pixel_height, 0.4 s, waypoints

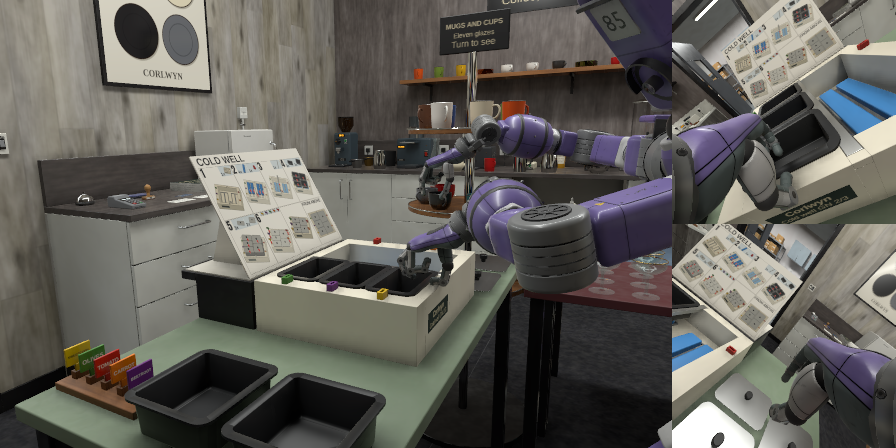R 273 184 1364, -16 98 7, -91 -17 38, 22, tips 15 21 124, 15 73 126, 7 44 74, -10 40 66. L 166 309 930, -15 99 6, 91 16 -38, 15, tips 17 -25 108, 17 -68 107, 7 -43 68, -10 -41 61. Base. Camera 426, 0 19 98, 100 2 0

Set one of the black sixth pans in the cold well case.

R432192242t500500500i500500500m500500500r500500500 L422271144500500500515t499509499i499489499m499500506r500501505
